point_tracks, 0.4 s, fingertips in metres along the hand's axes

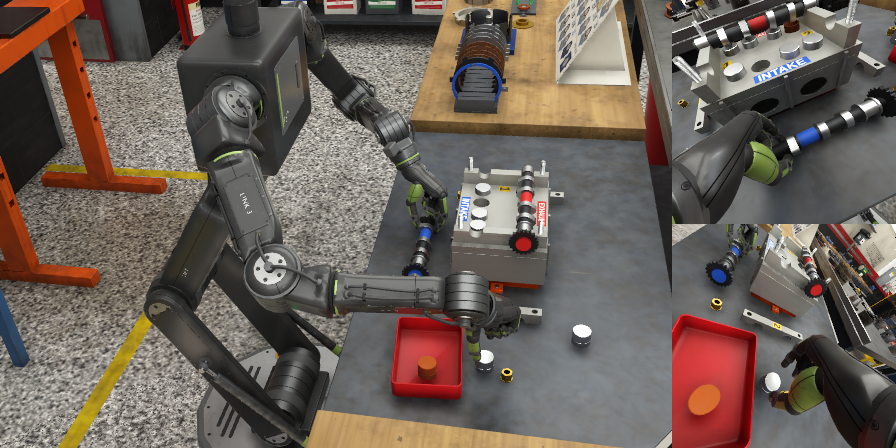R 255 206 1367, 9 80 59, 54 -53 65, 26, tips 15 18 125, 15 75 126, 6 43 74, -10 40 66, -21 39 59. L 192 4 1741, -13 96 26, -97 -18 17, 7, tips 15 -38 120, 14 -75 124, 6 -45 62, -10 -43 56, -22 -41 51. Base. Camera 1026, -7 -82 -57
0: (484.1, 289.6, 1.296)
1: (477.3, 350.7, 1.352)
2: (488.6, 333.8, 1.382)
3 thumb: (0.015, 0.018, 0.125)
4 index: (0.015, 0.075, 0.126)
5 middle: (0.006, 0.043, 0.074)
6 ring: (-0.010, 0.040, 0.066)
7 little: (-0.021, 0.039, 0.059)
10: (431.4, 171.8, 1.710)
11: (416.3, 223.9, 1.743)
12: (428.4, 226.1, 1.738)
13 thumb: (0.015, -0.038, 0.120)
14 index: (0.014, -0.075, 0.124)
15 middle: (0.006, -0.045, 0.062)
16 ring: (-0.010, -0.043, 0.056)
17 little: (-0.022, -0.041, 0.051)
base: (0.000, 0.000, 0.000)

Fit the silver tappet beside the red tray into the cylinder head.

0: (485.5, 295.5, 1.302)
1: (478.1, 356.0, 1.358)
2: (489.3, 339.1, 1.387)
3 thumb: (0.015, 0.019, 0.125)
5 middle: (0.007, 0.044, 0.074)
7 little: (-0.021, 0.039, 0.060)
10: (431.4, 172.5, 1.711)
11: (416.0, 224.4, 1.744)
12: (428.1, 226.7, 1.739)
13 thumb: (0.015, -0.039, 0.120)
14 index: (0.014, -0.075, 0.125)
17 little: (-0.021, -0.041, 0.052)
